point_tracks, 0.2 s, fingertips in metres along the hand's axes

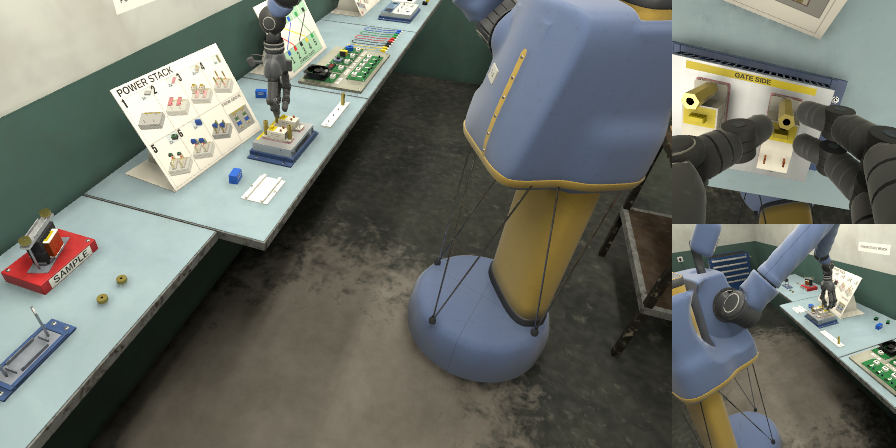R -182 -369 1473, -1 77 63, 18 -62 76, 17, tips 0 -21 176, 15 19 178, -15 19 178. Base. Camera 1579, 3 -77 -63
0: (274.8, 69.0, 1.397)
1: (275.7, 108.9, 1.459)
2: (279.0, 103.8, 1.487)
3 thumb: (0.000, -0.021, 0.176)
4 index: (0.015, 0.019, 0.178)
5 middle: (-0.015, 0.019, 0.178)
base: (0.000, 0.000, 0.000)

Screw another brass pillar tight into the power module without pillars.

0: (275.4, 68.8, 1.400)
1: (278.4, 108.6, 1.462)
2: (276.8, 103.5, 1.490)
3 thumb: (0.000, -0.021, 0.177)
4 index: (0.015, 0.020, 0.178)
5 middle: (-0.015, 0.019, 0.177)
